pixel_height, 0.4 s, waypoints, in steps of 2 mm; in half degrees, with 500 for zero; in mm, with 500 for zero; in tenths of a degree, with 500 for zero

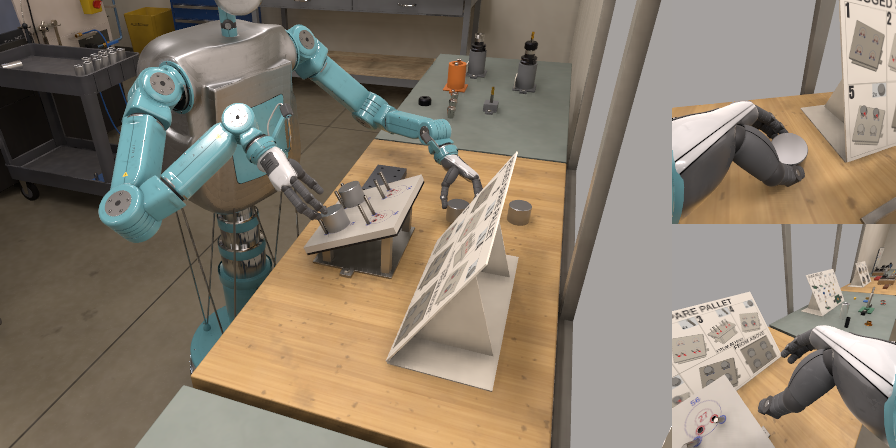R -48 544 953, 71 70 4, 6 0 -100, 72, tips 15 3 124, 21 91 125, 4 91 125. L 292 714 1202, -26 71 -65, -93 0 37, 50, tips 15 -15 124, 21 -80 125, 3 -80 125. Base. Camera 1620, -1 53 85, 100 3 0

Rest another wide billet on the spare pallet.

R317199538500500500499t500500500i500500500m500500500 L460175499499499499486t501482497i500512498m500508499 B500500500
